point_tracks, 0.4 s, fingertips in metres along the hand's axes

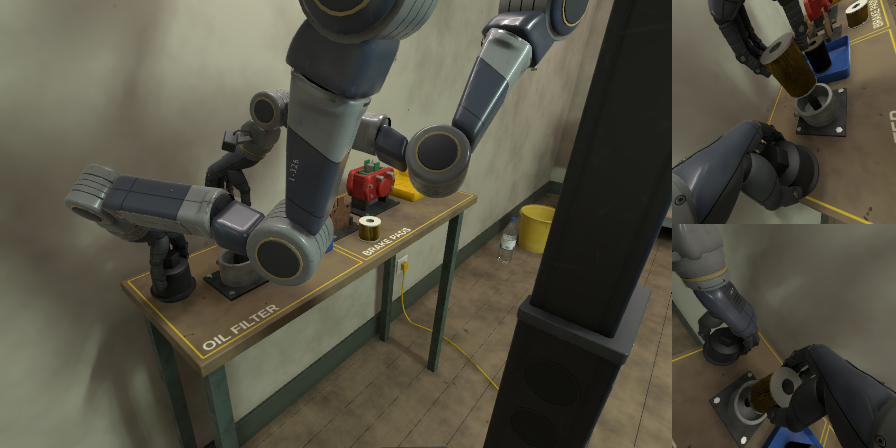R -219 -31 787, 0 90 44, -93 -17 34, 50, tips 15 14 124, 22 80 126, 4 80 126, -13 73 122, -28 75 110. L -323 93 743, -1 90 44, -7 44 -90, 64, tips 15 -10 124, 21 -88 126, 4 -89 125, -12 -82 121, -27 -84 109. Base. Camera 496, 0 -90 -44
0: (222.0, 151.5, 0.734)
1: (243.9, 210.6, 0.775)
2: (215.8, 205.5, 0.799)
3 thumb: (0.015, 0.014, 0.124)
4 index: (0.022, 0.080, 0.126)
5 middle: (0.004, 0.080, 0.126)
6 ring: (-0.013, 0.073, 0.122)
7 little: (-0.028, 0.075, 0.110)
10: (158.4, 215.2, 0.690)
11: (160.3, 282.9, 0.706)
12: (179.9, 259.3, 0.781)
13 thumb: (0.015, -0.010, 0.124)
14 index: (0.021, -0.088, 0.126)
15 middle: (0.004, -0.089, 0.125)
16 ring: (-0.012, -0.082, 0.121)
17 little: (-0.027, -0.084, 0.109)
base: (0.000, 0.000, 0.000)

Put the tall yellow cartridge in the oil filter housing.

0: (223.6, 161.7, 0.743)
1: (241.8, 219.1, 0.787)
2: (219.7, 214.8, 0.805)
3 thumb: (0.017, 0.045, 0.117)
4 index: (0.020, 0.061, 0.123)
5 middle: (0.004, 0.068, 0.123)
10: (158.7, 214.7, 0.690)
11: (162.5, 280.2, 0.712)
12: (178.6, 260.8, 0.774)
13 thumb: (0.016, -0.043, 0.118)
14 index: (0.020, -0.070, 0.124)
15 middle: (0.005, -0.078, 0.124)
16 ring: (-0.012, -0.078, 0.122)
